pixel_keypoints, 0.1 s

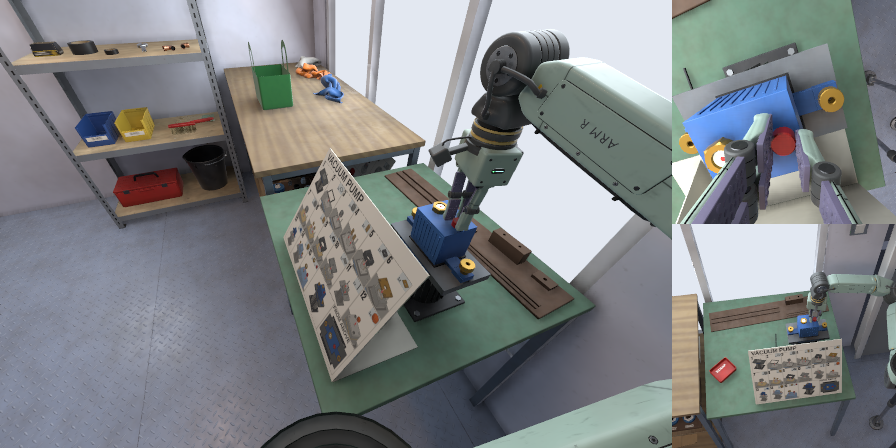R 226 -13 503, 0 74 67, 4 67 -74, 18. Base. Head 0 42. Camera 586, 0 -74 -67

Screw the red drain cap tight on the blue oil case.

R647399500624483486622492515 B500500500
